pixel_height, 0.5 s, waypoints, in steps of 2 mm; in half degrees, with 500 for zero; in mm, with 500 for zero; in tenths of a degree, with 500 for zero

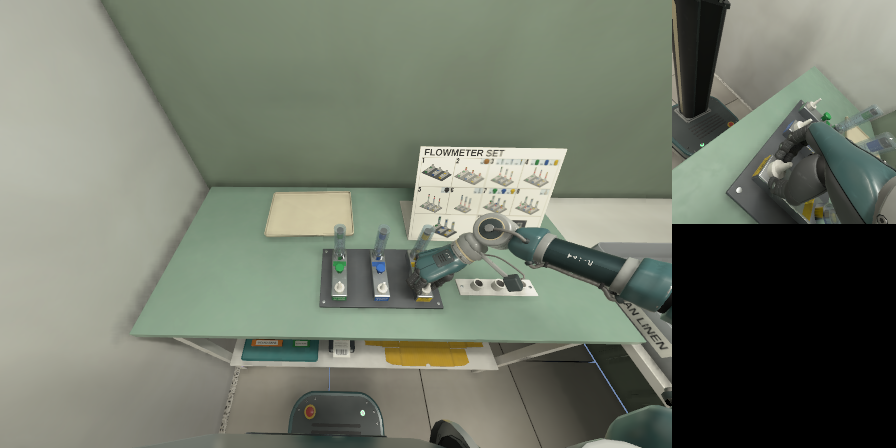R 233 564 252, 0 100 -1, -99 0 -17, 26, tips 17 24 125, 24 64 125, 7 65 125, -10 43 56, -22 42 51. Base. Camera 1475, 0 77 64, 100 0 0

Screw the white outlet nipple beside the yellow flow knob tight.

R423286455500465500509t497498499i500508500m500505500r500497508l501497506 B500500499
